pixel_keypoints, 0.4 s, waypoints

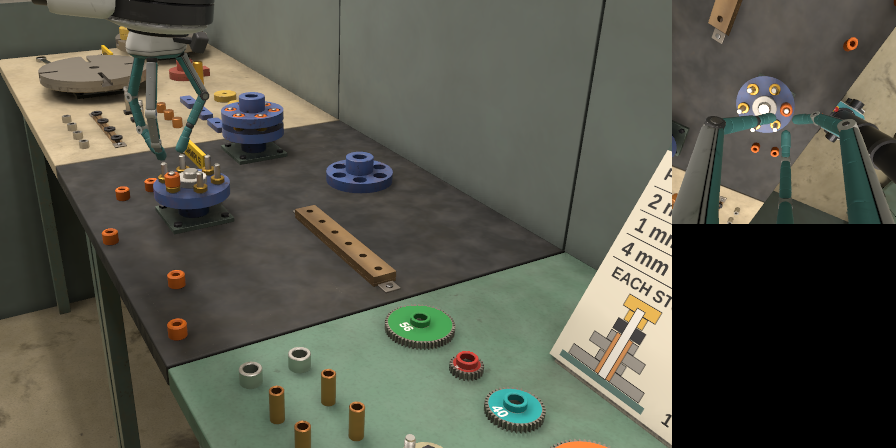R -258 -114 1134, -1 91 43, -87 20 -44, 26, tips 0 -21 198, 16 13 198, -13 11 198. Base. Camera 524, 1 -90 -44

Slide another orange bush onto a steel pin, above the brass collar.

R311286584334388582302396580t500498501i504500501m493501502 B500500500
